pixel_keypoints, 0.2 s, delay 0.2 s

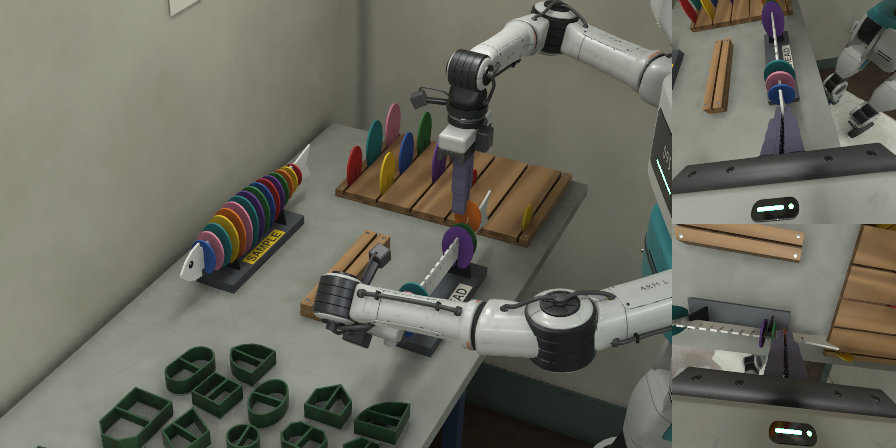R 219 -34 1915, 0 84 54, 46 -48 74, 3. L 88 168 1703, 33 26 91, 89 25 -39, 3. Base. Camera 2007, 0 -84 -54

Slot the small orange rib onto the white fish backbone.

R627388503620480504624473502 L532637500560661500550656499 B500500500
